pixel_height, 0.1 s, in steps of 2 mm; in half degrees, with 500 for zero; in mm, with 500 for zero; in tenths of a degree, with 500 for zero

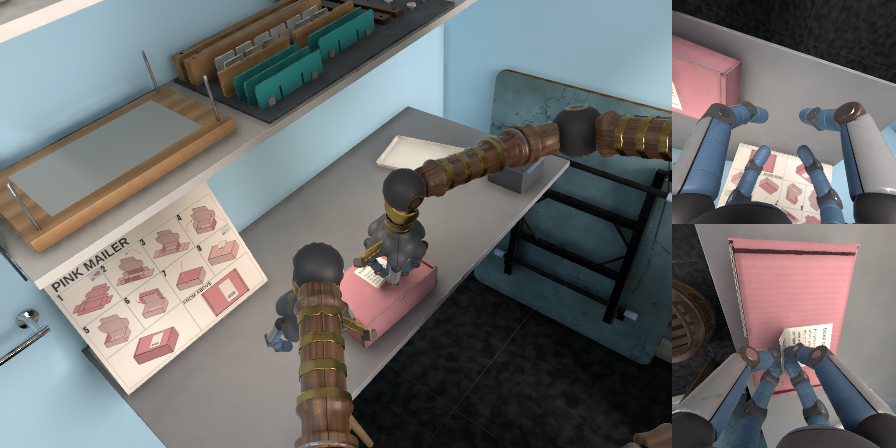R 7 942 849, -13 98 15, 8 -14 99, 2, tips 0 -11 179, 12 0 179, 2 11 179, -10 0 180. L -167 883 640, -21 95 23, 28 28 -92, 68, tips 0 43 179, 44 0 179, 0 -44 179, -44 0 179. Base. Camera 1940, -9 67 74, 99 13 0

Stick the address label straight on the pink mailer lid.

R390273497486500487498t500508496i487500492m500486492r514500492 L308338528500500500501t500500500i500500500m500500500r500500500 B500500500
